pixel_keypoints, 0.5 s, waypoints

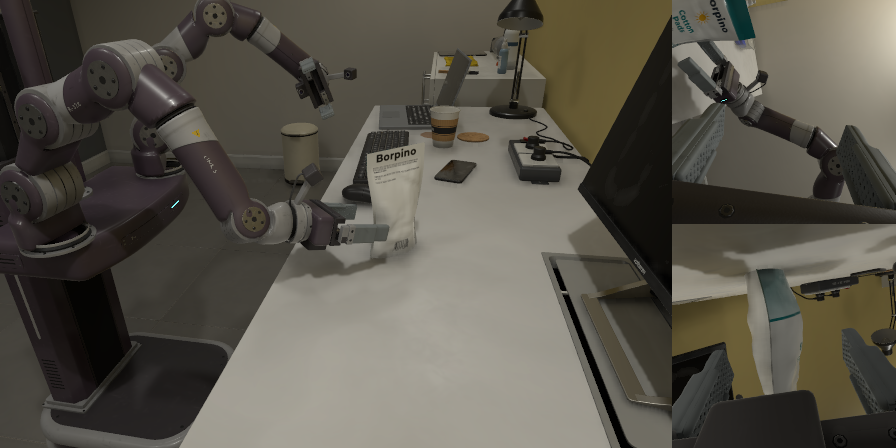R 51 -4 855, 85 0 53, -49 -36 79, 94. L -38 -283 1029, 9 44 -89, -37 -82 -44, 94. Camera 448, -3 -90 -44

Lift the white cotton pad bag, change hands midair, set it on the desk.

R422473429505493431473459438 L479288500471264500491338500
